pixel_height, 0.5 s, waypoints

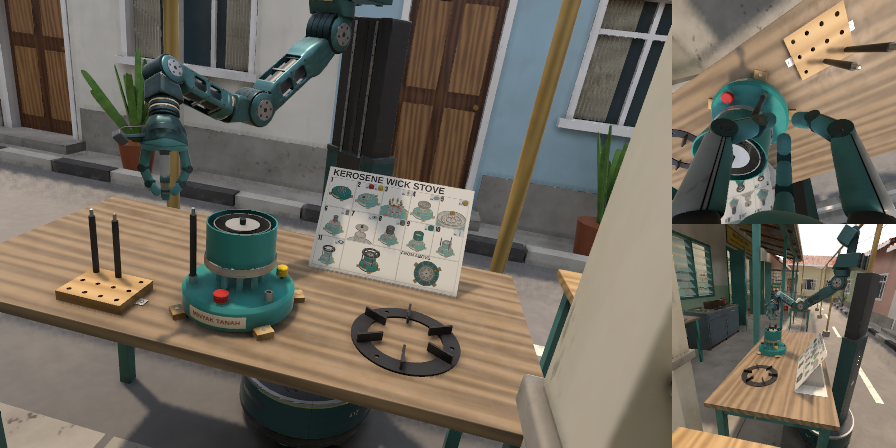R -328 327 925, 0 100 1, -31 -1 95, 22, tips 0 -20 152, 17 10 152, -16 9 152. Base. Camera 595, 4 36 93, 99 -12 0

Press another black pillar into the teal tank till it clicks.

R130192245500568500501t500500500i499499500m500500500 B500500499
